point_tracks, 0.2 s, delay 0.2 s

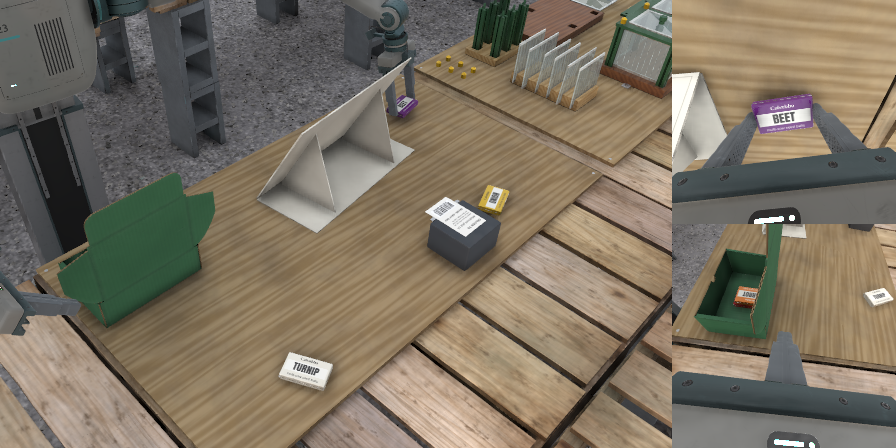R -474 149 1198, 48 18 86, 71 49 -50, 0. L 188 -344 1915, 15 80 58, 56 -56 62, 89. Base. Camera 1083, 2 -73 -68
0: (9.2, 300.6, 1.096)
1: (66.6, 303.2, 1.203)
2: (72.4, 309.3, 1.193)
10: (396.9, 62.8, 1.845)
11: (410.4, 93.9, 1.948)
12: (391.5, 111.0, 1.881)
base: (0.000, 0.000, 0.000)

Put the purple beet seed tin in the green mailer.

0: (8.8, 300.2, 1.096)
1: (66.3, 302.8, 1.204)
2: (72.1, 309.0, 1.193)
10: (359.6, 42.1, 1.786)
11: (374.7, 76.0, 1.887)
12: (355.8, 91.3, 1.826)
